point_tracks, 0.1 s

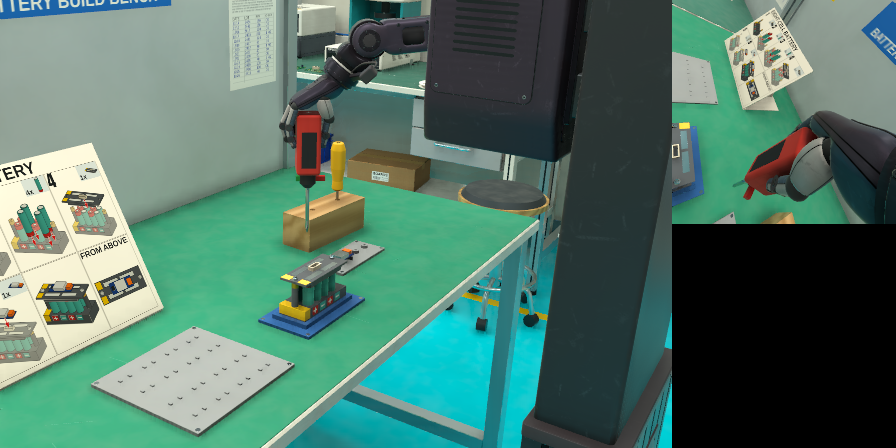R -48 -141 1338, -4 93 35, -99 0 -11, 35, tips 9 15 104, 13 63 105, 2 64 105, -11 64 103, -23 59 92. Base. Camera 605, 3 -94 -35
0: (309.1, 71.6, 1.295)
1: (323.2, 141.5, 1.341)
2: (291.2, 141.1, 1.335)
3: (0.009, 0.015, 0.104)
4: (0.013, 0.063, 0.105)
5: (0.002, 0.064, 0.105)
6: (-0.011, 0.064, 0.103)
7: (-0.023, 0.059, 0.092)
base: (0.000, 0.000, 0.000)

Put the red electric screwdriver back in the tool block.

0: (310.8, 65.8, 1.343)
1: (320.0, 134.2, 1.383)
2: (297.9, 132.4, 1.388)
3: (0.013, 0.062, 0.081)
4: (0.016, 0.035, 0.095)
5: (0.003, 0.049, 0.100)
6: (-0.010, 0.054, 0.101)
